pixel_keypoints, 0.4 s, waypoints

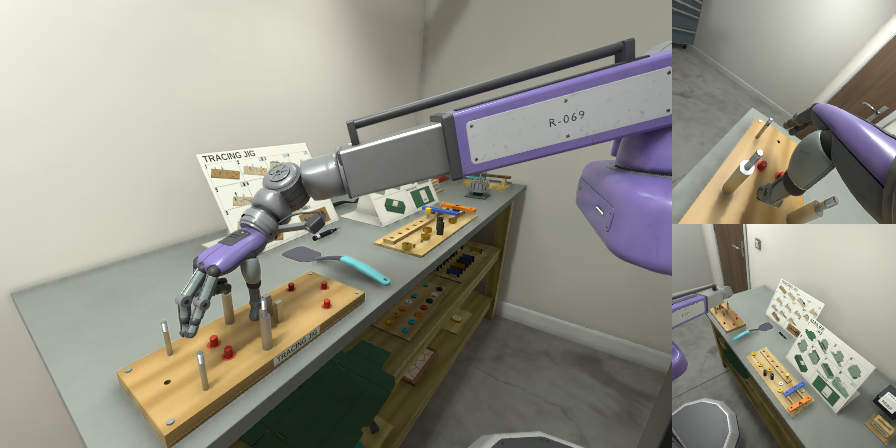R -161 137 462, -10 99 6, -63 -2 -78, 89, tips 16 -5 123, 22 100 120, 6 98 124, -8 32 78, -19 32 71. Base. Camera 358, -1 -95 -32

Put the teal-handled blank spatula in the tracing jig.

R403507519427618522359642519t500501499i502498501m500500499r500500501l500500500 B500500500
